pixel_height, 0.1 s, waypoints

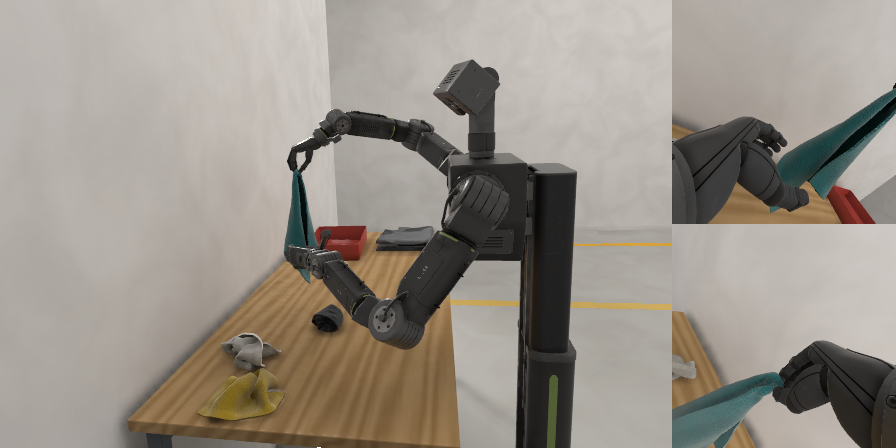R -131 175 1564, -27 96 4, -95 -26 -18, 1, tips 13 35 103, 17 49 105, 4 49 105, -10 43 102, -24 45 92. L -115 389 1408, 14 9 99, 99 0 -15, 58, tips 13 -4 104, 18 -75 105, 4 -75 105, -10 -75 102, -23 -75 92. Base. Camera 676, -1 22 98, 100 6 0

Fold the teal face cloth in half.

R297170501500475500499t501510496i500491497m500498499r500500500l500500500 L308246286500496500498t500500500i500501500m500501500r500501500l499499500 B500500500
